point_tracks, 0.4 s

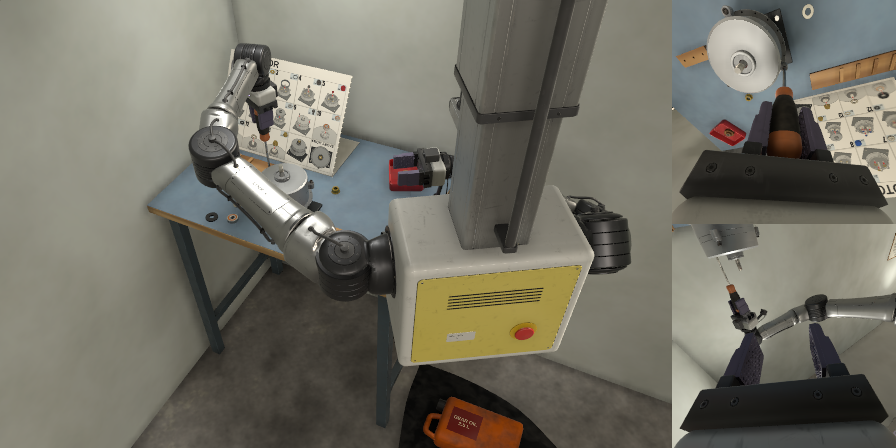R 160 -134 1445, -99 10 -4, 10 69 -72, 56. L -193 -273 1526, 5 72 69, -59 -54 60, 29. Base. Camera 1922, -4 -72 -69
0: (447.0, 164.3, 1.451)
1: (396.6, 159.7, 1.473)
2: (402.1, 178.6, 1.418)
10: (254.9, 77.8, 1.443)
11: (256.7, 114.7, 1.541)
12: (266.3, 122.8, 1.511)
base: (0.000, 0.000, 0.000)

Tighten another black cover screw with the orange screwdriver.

0: (447.0, 164.3, 1.450)
1: (396.7, 159.7, 1.472)
2: (402.2, 178.7, 1.418)
10: (255.3, 79.0, 1.443)
11: (264.9, 115.2, 1.541)
12: (258.1, 124.4, 1.511)
